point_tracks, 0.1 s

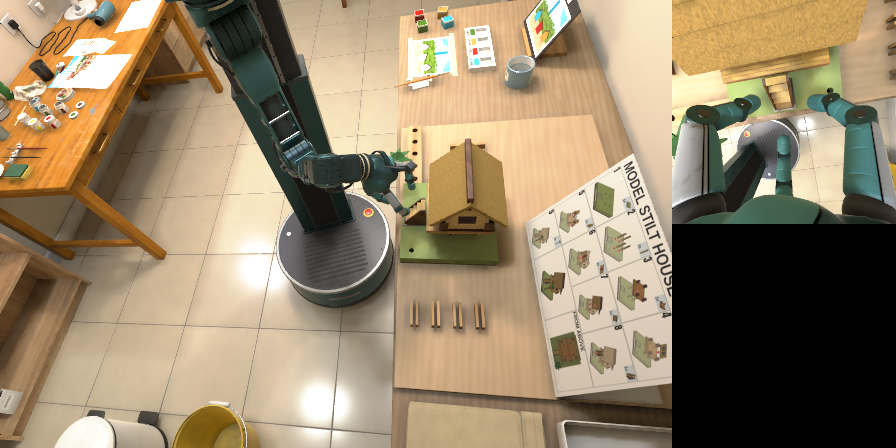R 162 -64 989, 59 45 67, -61 79 0, 63, tips 0 -40 152, 35 20 153, -34 20 152. Base. Camera 975, -20 -51 -83
0: (374.7, 171.6, 0.909)
1: (409.9, 184.4, 0.989)
2: (389.6, 210.6, 0.989)
3: (0.000, -0.040, 0.152)
4: (0.035, 0.020, 0.153)
5: (-0.034, 0.020, 0.152)
base: (0.000, 0.000, 0.000)

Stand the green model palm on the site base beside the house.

0: (371.8, 161.0, 0.888)
1: (408.1, 174.5, 0.968)
2: (384.5, 199.1, 0.978)
